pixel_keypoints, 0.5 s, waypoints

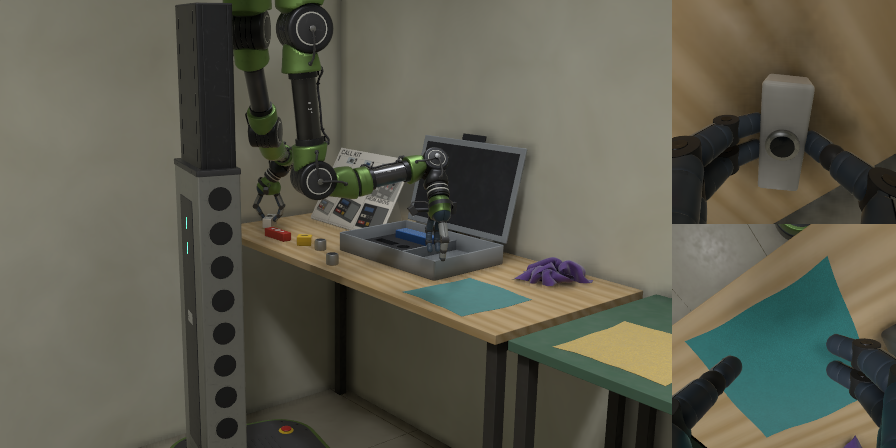R 276 72 2259, 0 97 23, -16 -23 96, 66, tips 0 -42 145, 12 41 147, -12 41 147. L -248 -26 3118, 0 97 23, -99 -3 15, 28, tips 0 22 144, 12 -23 146, -12 -23 146. Base. Camera 712, 0 -97 -23

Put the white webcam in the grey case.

R602474500606546498596532502t500499500i500500500m500500500 L439414489436462489444462488t500476490i500521492m500521493 B500500500
